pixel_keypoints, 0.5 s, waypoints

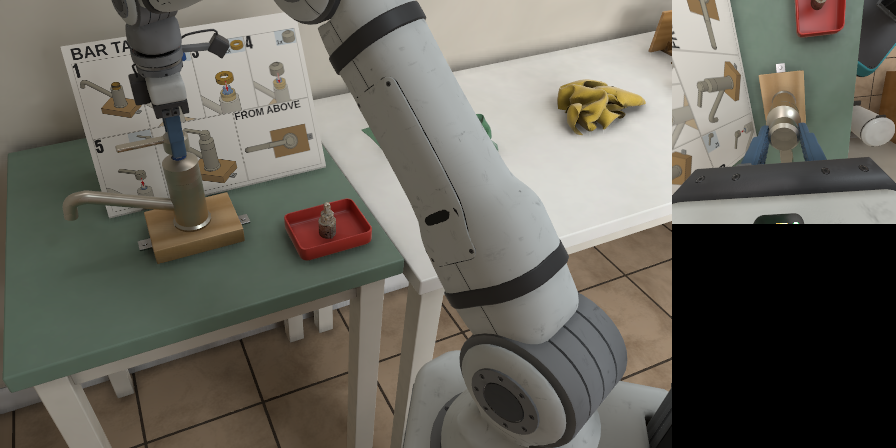R -248 -129 910, 0 76 65, 37 61 -70, 39. Base. Camera 687, 0 -76 -65

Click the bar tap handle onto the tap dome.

R328290519340383512345405522
